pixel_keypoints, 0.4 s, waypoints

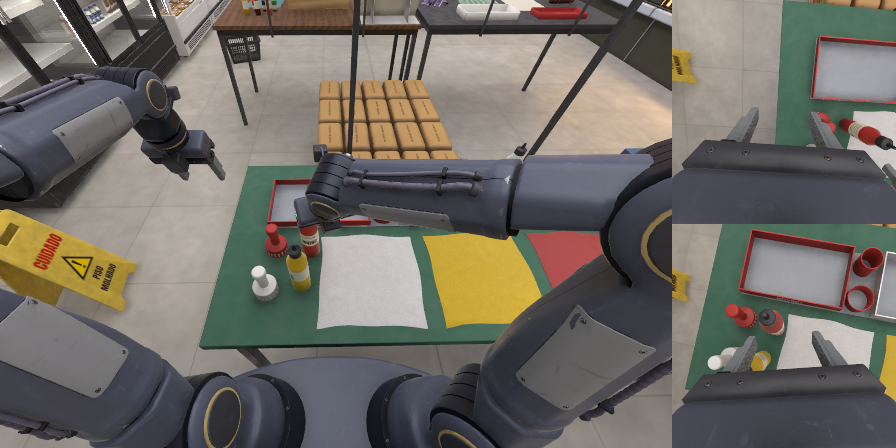R -31 -12 590, -14 18 97, 95 -24 18, 80. L -299 -112 606, 0 36 93, 100 0 0, 72. Base. Head 0 52. Camera 648, 0 -61 -79

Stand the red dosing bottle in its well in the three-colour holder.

R492469500464498500506482500 L338373500387424500346424500 B500509500 E499500
